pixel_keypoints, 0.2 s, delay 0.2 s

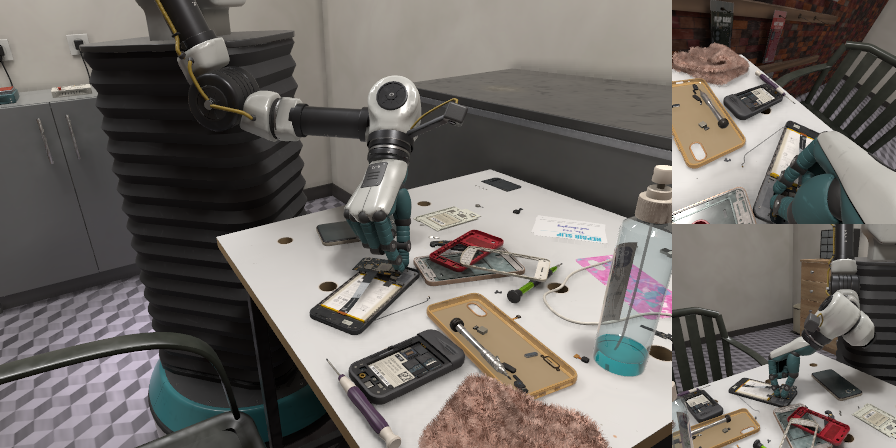R 87 50 659, 29 93 24, -62 37 -69, 0, tips 14 39 125, 17 54 126, 7 45 63, -10 43 55, -22 42 50. Camera 353, -5 -91 -42

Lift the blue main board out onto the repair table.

R537433455566544489558557492t503513495i501487495m500500500r500500500l500500500
